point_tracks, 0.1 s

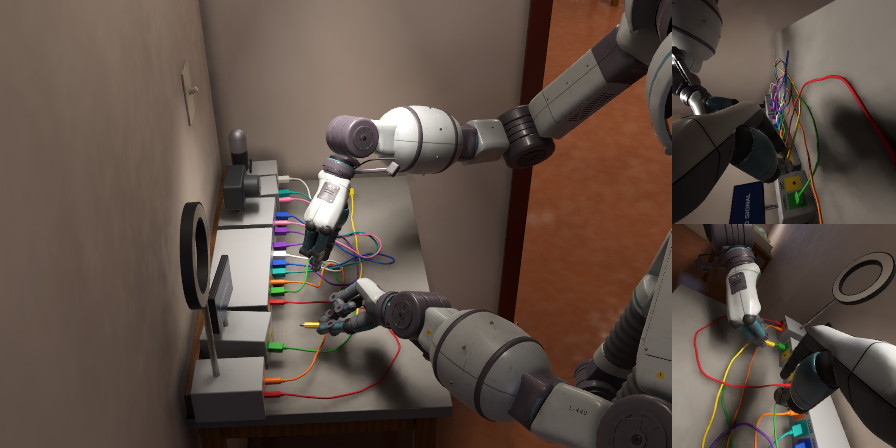R -31 68 1592, -15 83 54, -42 44 -79, 7, tips 21 39 153, 23 78 155, 8 54 92. L -18 189 1511, -81 43 41, -6 63 -78, 0, tips 22 -47 153, 25 -68 155, 9 -55 79. Base. Camera 1084, -4 -82 -57
0: (328.1, 206.8, 1.527)
1: (322.4, 253.4, 1.603)
2: (316.5, 259.8, 1.582)
3: (0.021, 0.039, 0.153)
4: (0.023, 0.078, 0.155)
5: (0.008, 0.054, 0.092)
10: (377.5, 297.2, 1.462)
11: (325.2, 325.4, 1.504)
12: (325.9, 317.8, 1.519)
13: (0.022, -0.047, 0.153)
14: (0.025, -0.068, 0.155)
15: (0.009, -0.055, 0.079)
base: (0.000, 0.000, 0.000)

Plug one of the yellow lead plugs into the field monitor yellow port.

0: (335.5, 197.5, 1.566)
1: (326.8, 241.2, 1.646)
2: (319.5, 246.7, 1.626)
4: (0.023, 0.078, 0.154)
5: (0.008, 0.054, 0.093)
10: (373.6, 298.7, 1.464)
11: (321.8, 327.2, 1.506)
12: (322.7, 319.8, 1.521)
13: (0.022, -0.058, 0.150)
14: (0.027, -0.058, 0.152)
